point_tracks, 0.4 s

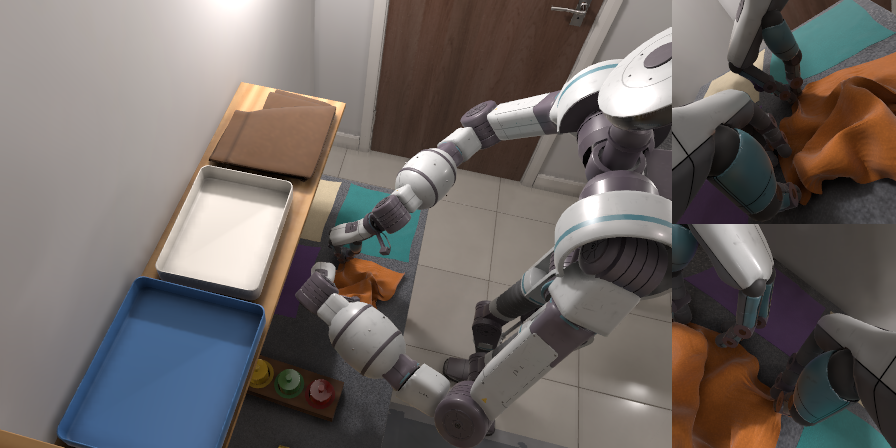R 22 99 1767, -5 58 82, -98 -17 6, 0, tips 20 49 153, 30 60 154, 6 59 153. L -34 203 1695, -4 57 82, -1 82 -57, 35, tips 22 -30 153, 30 -87 155, 6 -85 155. Base. Camera 1522, 4 -58 -82
0: (345.0, 233.3, 1.669)
1: (345.7, 256.2, 1.767)
2: (339.2, 255.1, 1.768)
3: (0.020, 0.049, 0.153)
4: (0.030, 0.060, 0.154)
5: (0.006, 0.059, 0.153)
10: (324.5, 272.4, 1.596)
11: (323.1, 301.6, 1.679)
12: (323.4, 284.6, 1.710)
13: (0.022, -0.030, 0.153)
14: (0.030, -0.087, 0.155)
15: (0.006, -0.085, 0.155)
base: (0.000, 0.000, 0.000)

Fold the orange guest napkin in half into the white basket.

0: (344.7, 233.5, 1.670)
1: (345.5, 256.4, 1.767)
2: (338.9, 255.2, 1.768)
3: (0.025, 0.080, 0.140)
4: (0.028, 0.040, 0.145)
5: (0.007, 0.050, 0.149)
10: (323.0, 276.6, 1.591)
11: (321.7, 308.9, 1.668)
12: (322.2, 285.6, 1.711)
13: (0.022, -0.018, 0.153)
14: (0.029, -0.092, 0.154)
15: (0.006, -0.092, 0.154)
